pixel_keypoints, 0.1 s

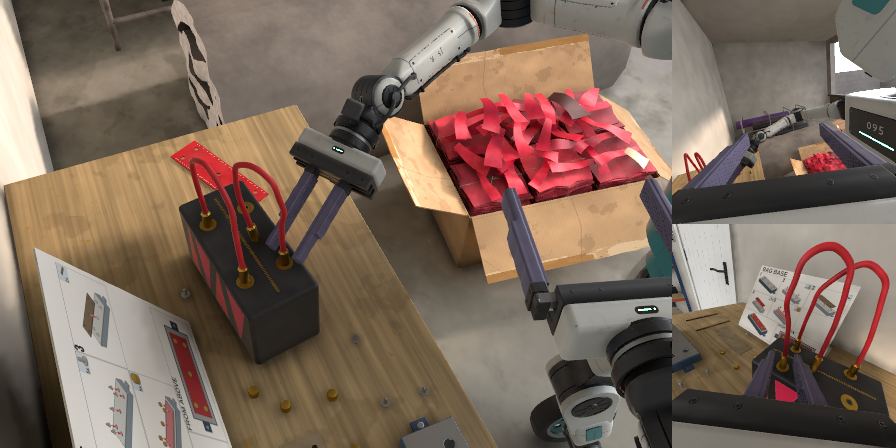R -67 32 1018, -50 85 -19, -84 -42 34, 33. L 239 -23 711, -8 -72 69, 100 -7 4, 128. Base. Camera 959, 0 -64 -77

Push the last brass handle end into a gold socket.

R496424503469542503438518503 L785608500 B500500500
